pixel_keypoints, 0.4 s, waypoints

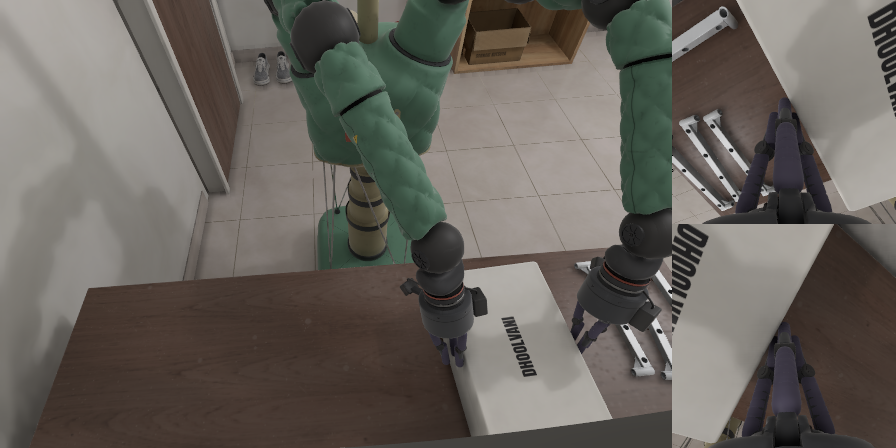R 210 236 693, 25 83 50, -41 56 -72, 14. L 438 211 696, -6 82 57, -99 1 -12, 14. Camera 818, -6 -60 -80

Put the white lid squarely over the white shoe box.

R602624500613683502608710497 L778601500737673499757671501
